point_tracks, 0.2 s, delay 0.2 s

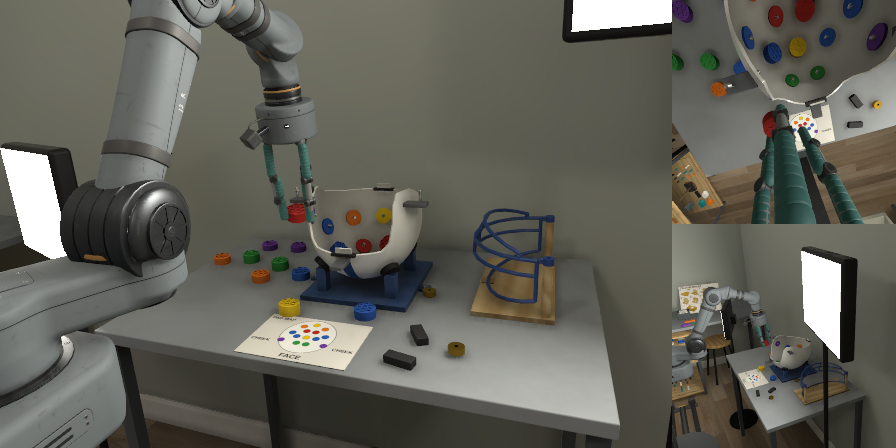R -65 -26 933, 12 91 40, 99 -14 3, 47. Base. Camera 437, -7 -96 -29
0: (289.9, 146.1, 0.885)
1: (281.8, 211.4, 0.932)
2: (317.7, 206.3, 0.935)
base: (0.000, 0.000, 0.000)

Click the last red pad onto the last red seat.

0: (334.4, 145.2, 0.909)
1: (323.5, 204.3, 0.973)
2: (355.8, 200.9, 0.973)
